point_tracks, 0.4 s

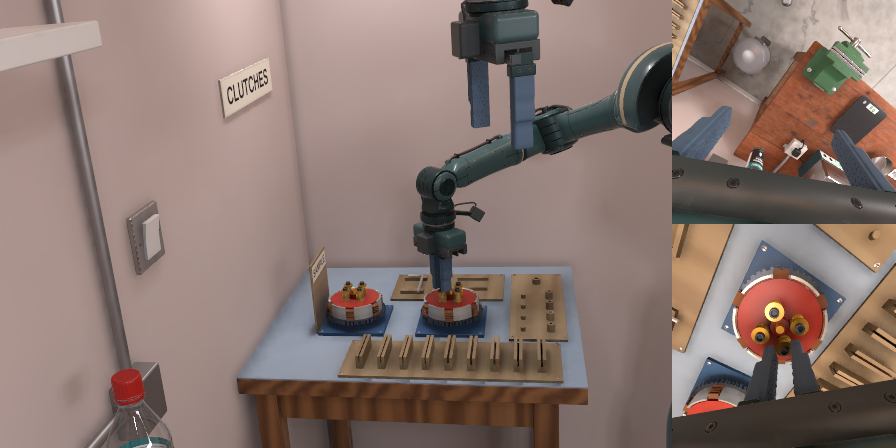R 212 120 1611, 9 95 31, 53 22 -82, 16. L 175 -105 861, 9 95 31, 18 29 -94, 110. Base. Camera 724, -9 -95 -31
0: (437.7, 226.2, 1.574)
1: (435.3, 280.3, 1.626)
2: (446.7, 285.3, 1.597)
10: (495.3, 9.7, 0.824)
11: (522.7, 136.5, 0.800)
12: (477.9, 114.8, 0.922)
base: (0.000, 0.000, 0.000)

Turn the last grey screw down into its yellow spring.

0: (437.6, 226.2, 1.574)
1: (431.9, 283.4, 1.613)
2: (449.9, 282.2, 1.610)
10: (495.3, 9.7, 0.823)
11: (522.8, 136.6, 0.800)
12: (477.9, 114.8, 0.922)
